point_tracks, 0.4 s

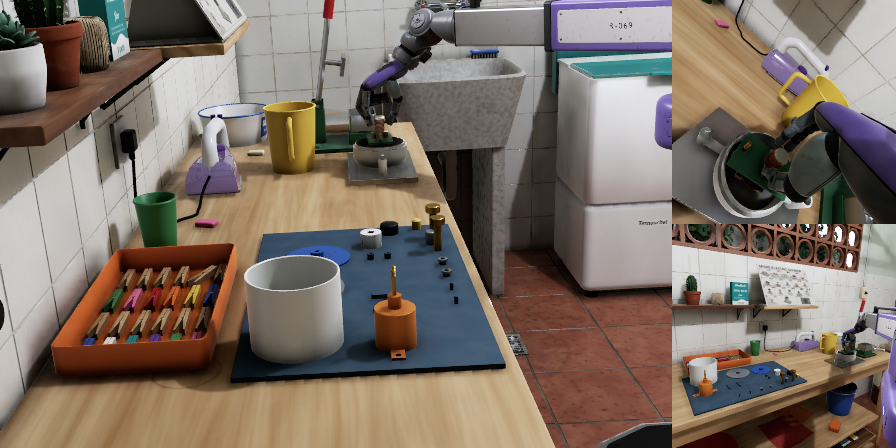R 98 -237 1926, 3 95 31, -100 4 -2, 31, tips 15 25 122, 24 71 123, 6 70 123, -9 30 74, -18 31 65. Base. Camera 513, -6 -95 -32
0: (377.4, 65.5, 1.888)
1: (389.4, 118.3, 1.926)
2: (367.1, 119.1, 1.925)
3: (0.015, 0.025, 0.122)
4: (0.024, 0.071, 0.123)
5: (0.006, 0.070, 0.123)
6: (-0.009, 0.030, 0.074)
7: (-0.018, 0.031, 0.065)
base: (0.000, 0.000, 0.000)

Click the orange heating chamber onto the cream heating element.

0: (376.9, 62.3, 1.883)
1: (390.9, 115.3, 1.921)
2: (364.6, 116.2, 1.920)
3: (0.015, 0.019, 0.122)
4: (0.024, 0.076, 0.123)
5: (0.006, 0.076, 0.123)
6: (-0.009, 0.031, 0.077)
7: (-0.018, 0.033, 0.070)
